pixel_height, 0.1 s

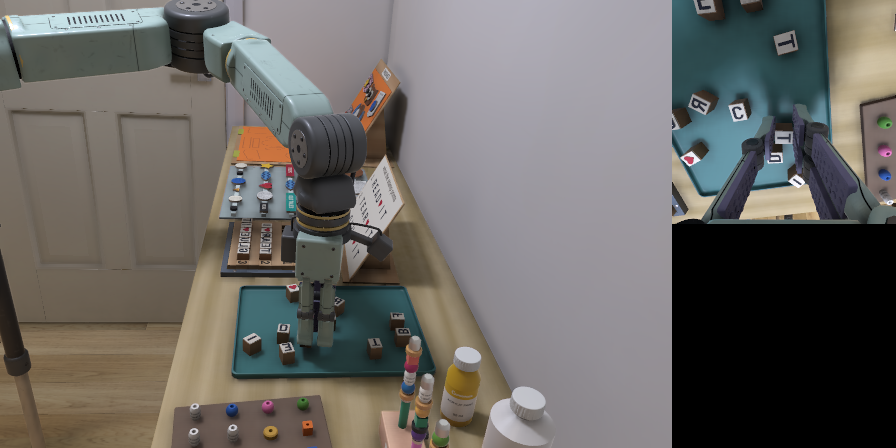R 3 453 615, 0 100 0, -8 0 -100, 18. Base. Camera 493, 3 44 90, 100 -6 0

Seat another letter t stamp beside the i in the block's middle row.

R316315054500499500492 B500500500
